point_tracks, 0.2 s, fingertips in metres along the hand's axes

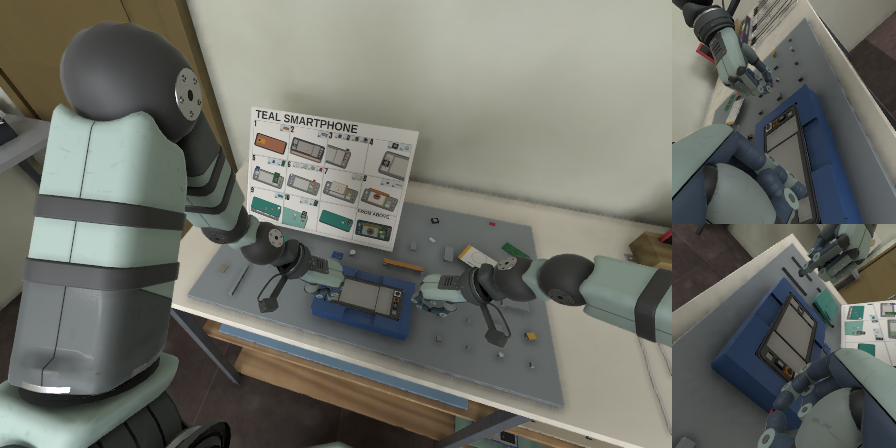R 191 177 619, -1 66 75, -89 -34 29, 0, tips 14 31 90, 16 45 92, 6 36 55, -8 35 49. L -15 148 610, 3 66 75, -99 10 -4, 0, tips 18 -37 67, 15 -39 104, 5 -36 62, -8 -33 56. Base. Head 22 48. Camera 643, 0 -67 -74
0: (443.7, 278.2, 0.529)
1: (432.3, 310.8, 0.616)
2: (422.7, 306.7, 0.622)
3 thumb: (0.014, 0.031, 0.090)
4 index: (0.016, 0.045, 0.092)
5 middle: (0.006, 0.036, 0.055)
6 ring: (-0.008, 0.035, 0.049)
10: (324.2, 262.2, 0.520)
11: (322.6, 296.1, 0.610)
12: (332.4, 295.0, 0.611)
13 thumb: (0.018, -0.037, 0.067)
14 index: (0.015, -0.039, 0.104)
15 middle: (0.005, -0.036, 0.062)
16 ring: (-0.008, -0.033, 0.056)
base: (0.000, 0.000, 0.000)
head: (0.380, 0.835)

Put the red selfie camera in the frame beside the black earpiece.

0: (418.9, 277.5, 0.532)
1: (411.1, 309.9, 0.619)
2: (401.6, 306.4, 0.624)
3 thumb: (0.016, 0.035, 0.088)
4 index: (0.017, 0.041, 0.089)
10: (319.8, 263.8, 0.525)
11: (317.7, 297.3, 0.614)
12: (327.5, 296.4, 0.615)
13 thumb: (0.018, -0.037, 0.068)
14 index: (0.015, -0.040, 0.105)
